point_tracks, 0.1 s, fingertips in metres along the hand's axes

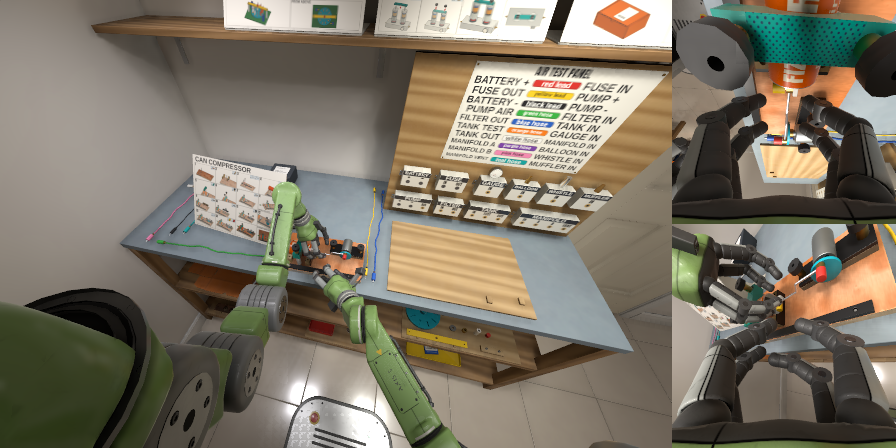R -24 160 749, -35 -26 90, 72 55 43, 18, tips 19 -14 147, 18 20 146, -18 -11 132, -18 -31 147. L -57 89 838, 33 68 66, 17 -73 66, 39, tips 18 27 146, 18 -28 147, -18 -27 147, -18 27 147. Base. Camera 771, 0 -67 -74
0: (341.6, 292.4, 0.641)
1: (323.2, 270.1, 0.740)
2: (331.9, 275.5, 0.757)
3 thumb: (0.019, -0.014, 0.147)
4 index: (0.018, 0.020, 0.146)
5 middle: (-0.018, -0.011, 0.132)
6 ring: (-0.018, -0.031, 0.147)
10: (305.4, 225.3, 0.759)
11: (321.0, 241.3, 0.857)
12: (317.4, 254.4, 0.819)
13 thumb: (0.018, 0.027, 0.146)
14 index: (0.018, -0.028, 0.147)
15 middle: (-0.018, -0.027, 0.147)
16 ring: (-0.018, 0.027, 0.147)
base: (0.000, 0.000, 0.000)

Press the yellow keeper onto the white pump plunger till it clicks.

0: (341.6, 292.5, 0.640)
1: (323.1, 270.2, 0.740)
2: (331.9, 275.6, 0.757)
5 middle: (-0.018, -0.012, 0.132)
10: (305.3, 225.8, 0.761)
11: (321.0, 241.7, 0.859)
12: (317.4, 254.8, 0.820)
13 thumb: (0.018, 0.028, 0.147)
15 middle: (-0.018, -0.028, 0.147)
16 ring: (-0.018, 0.028, 0.147)
